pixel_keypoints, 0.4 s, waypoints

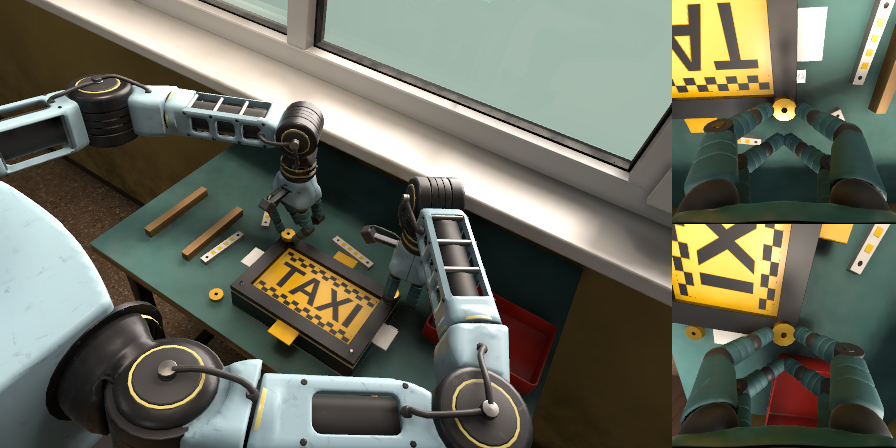R 113 121 809, -10 69 71, 37 -64 67, 19, tips 18 -18 130, 19 17 131, -19 5 126, -19 -5 126. L -78 5 894, -10 69 72, -81 -48 34, 20, tips 19 18 131, 19 -18 131, -19 -6 127, -19 6 127. Base. Camera 731, 10 -69 -72

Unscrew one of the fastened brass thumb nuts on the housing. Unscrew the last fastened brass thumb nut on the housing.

R581532502564609507566593495t500516494i500472486m500485492r500514492 L459429502451497497462504506t500493498i500512496m500501499r500499499 B500500500
